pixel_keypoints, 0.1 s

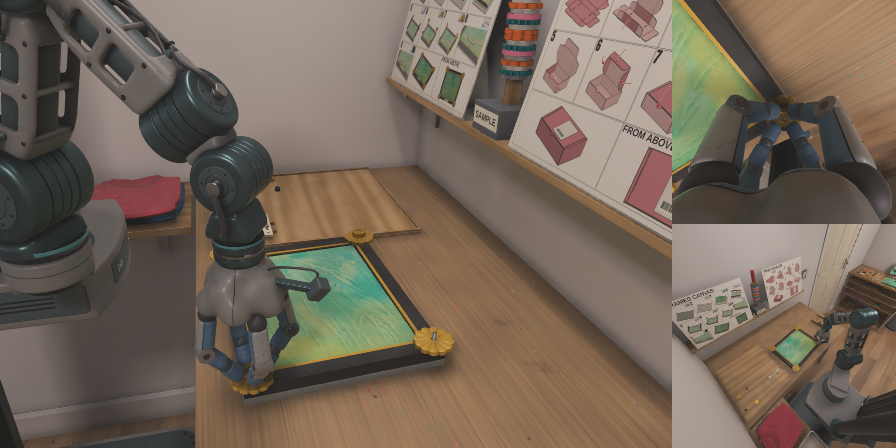R -111 182 686, 0 90 44, -89 20 -41, 18, tips 0 -20 156, 18 0 156, 0 17 156, -19 0 156. Base. Camera 520, 1 -90 -44

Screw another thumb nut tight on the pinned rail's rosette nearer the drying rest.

R408597506422711499405717512t500530481i458500467m500460468r542500467 B500500500
